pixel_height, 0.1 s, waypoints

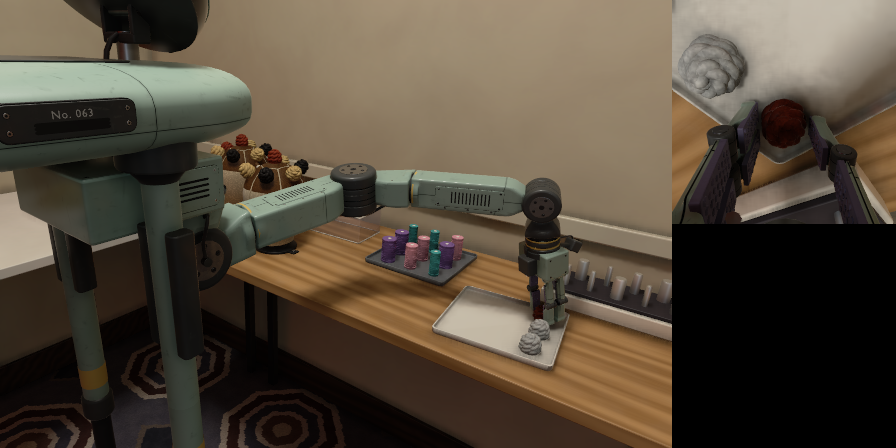R 450 486 877, 23 97 7, -30 0 95, 43. Base. Camera 518, 1 34 94, 100 -3 0

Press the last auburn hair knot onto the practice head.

R543307032500499500483 B500500500
